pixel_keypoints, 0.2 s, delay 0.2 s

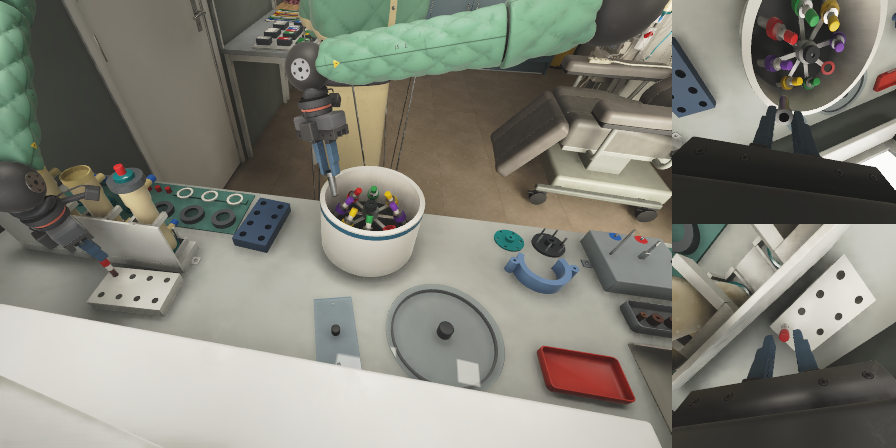R -539 63 698, 9 60 79, 79 44 -43, 26. L -14 -124 697, 20 86 46, 75 17 -64, 23. Base. Camera 1429, 1 -70 -72

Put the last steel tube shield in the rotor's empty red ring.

R219491500 L522361551537439540531438521 B500500500
